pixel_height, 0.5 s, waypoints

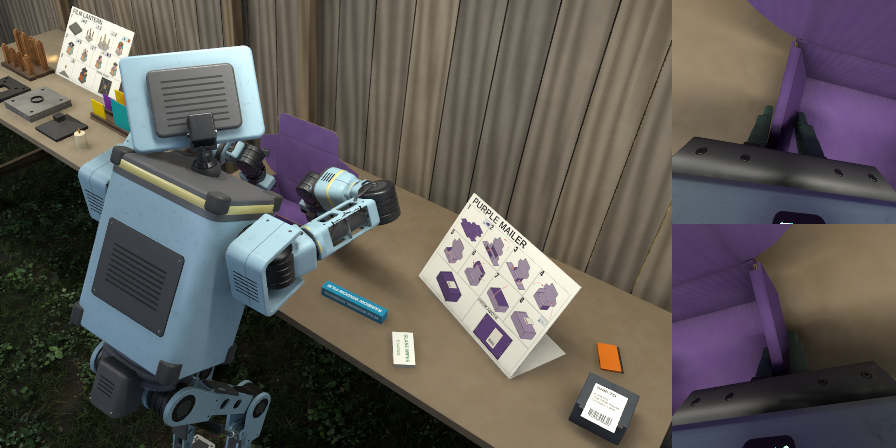R 11 1299 1613, 20 93 30, 82 1 -57, 13. L -191 1284 1746, 14 92 37, 84 8 -53, 31. Base. Camera 1324, 2 62 78, 100 -4 0

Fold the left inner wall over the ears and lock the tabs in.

R324227016501500499500 L263194036494503493482 B500500500
